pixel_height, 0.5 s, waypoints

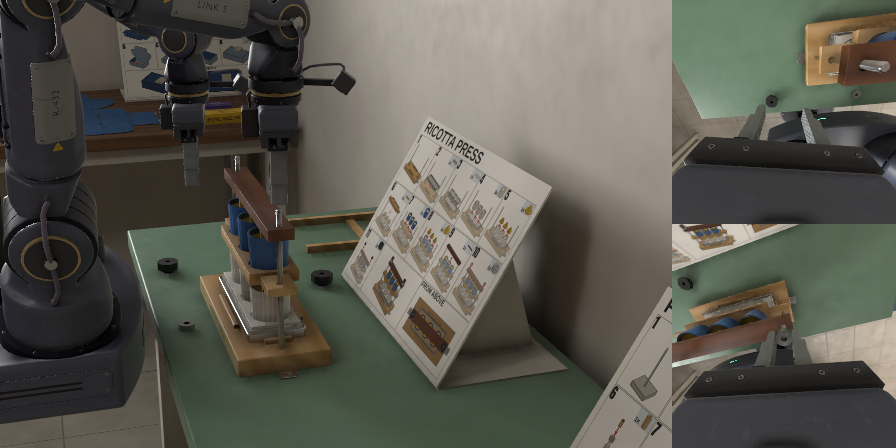R -76 395 1284, 0 100 0, 11 0 -99, 21. L -235 464 1614, 0 100 0, 10 0 -100, 52. Base. Camera 645, 0 32 95, 100 0 0

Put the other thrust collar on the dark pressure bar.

R277198241500500500491 L190189165500500499500 B500500500
